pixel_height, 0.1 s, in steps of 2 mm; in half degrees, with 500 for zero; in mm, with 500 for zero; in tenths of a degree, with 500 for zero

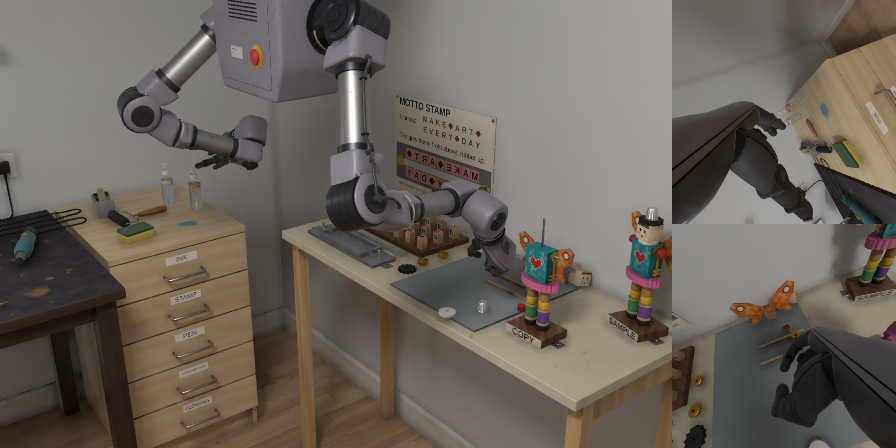R 316 733 1610, -37 67 64, 90 43 7, 7, tips 15 31 109, 22 63 110, 5 43 74, -11 40 66, -27 38 59. L -378 631 2075, -90 42 10, -22 -24 -95, 96, tips 15 12 123, 26 -105 124, 5 -106 125, -16 -106 122, -40 -102 103. Base. Camera 1643, -1 37 93, 100 3 0

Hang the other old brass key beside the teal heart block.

R487260451486511493501t500500500i500500500m500500500r500500499l500500499 L207163506500500500500 B500500500
